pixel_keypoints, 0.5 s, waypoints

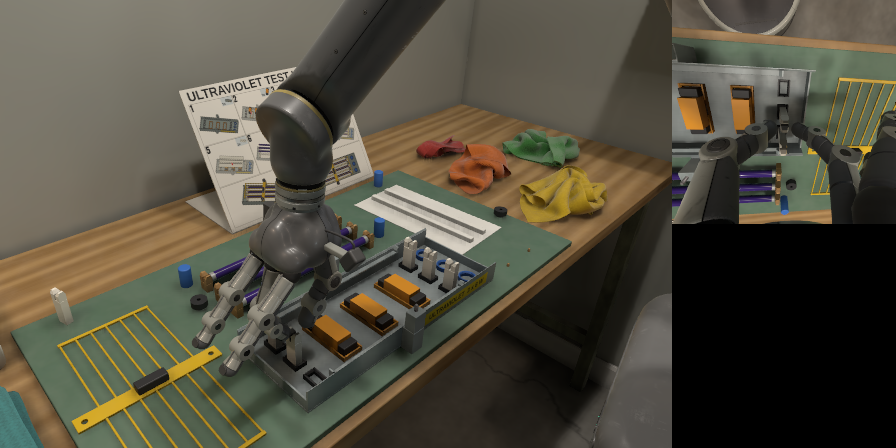R -55 129 712, -7 89 46, -73 27 -63, 18, tips 0 -21 176, 30 123 159, 0 20 178, -30 123 159. Base. Camera 565, 1 -86 -50

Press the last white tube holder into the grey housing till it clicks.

R462482468470596473445613468t500499500i500502498m500500500r500502498 B500500500
